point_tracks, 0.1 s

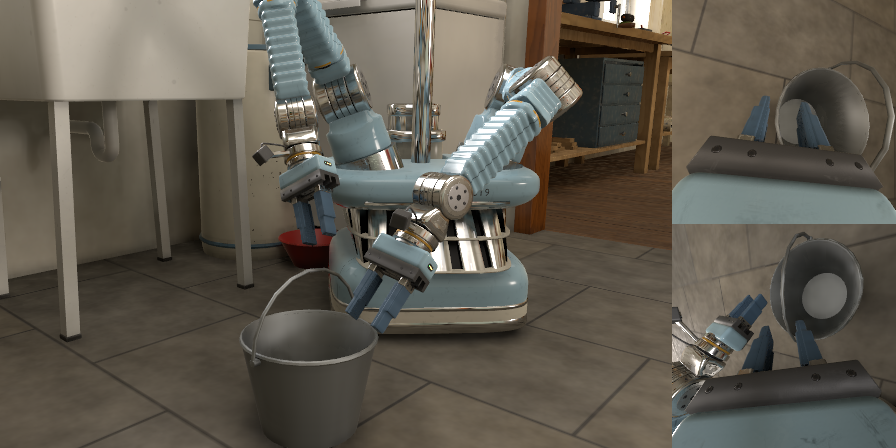R -30 14 1030, 19 92 -35, -74 36 56, 34. L 47 137 923, -54 82 -21, -72 -31 62, 40. Camera 548, 0 -98 -21
0: (304.9, 167.5, 1.071)
1: (329.1, 225.7, 1.015)
2: (305.6, 237.2, 1.045)
10: (407.8, 248.4, 0.948)
11: (351.8, 306.8, 0.941)
12: (382.0, 323.1, 0.904)

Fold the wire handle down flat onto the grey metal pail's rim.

0: (305.0, 169.3, 1.070)
1: (329.2, 227.7, 1.013)
2: (305.7, 239.1, 1.044)
10: (407.0, 251.2, 0.949)
11: (351.0, 309.6, 0.941)
12: (381.2, 326.0, 0.905)
